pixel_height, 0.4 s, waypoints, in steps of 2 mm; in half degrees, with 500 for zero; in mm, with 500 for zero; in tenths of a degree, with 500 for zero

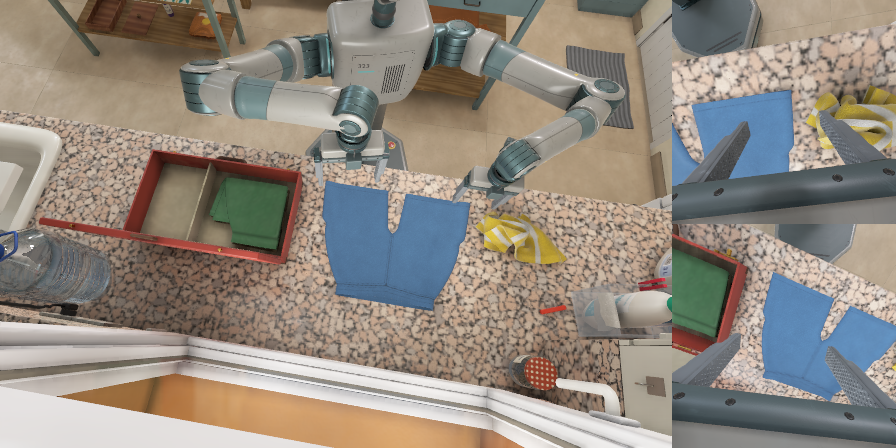R 40 800 388, 0 100 -2, 100 0 7, 128. L 425 981 400, 0 100 0, 99 0 -17, 105. Base. Camera 1987, 1 95 32, 100 -1 0

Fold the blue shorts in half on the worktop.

R368212570494508500500 L472202495500500500491 B500500500
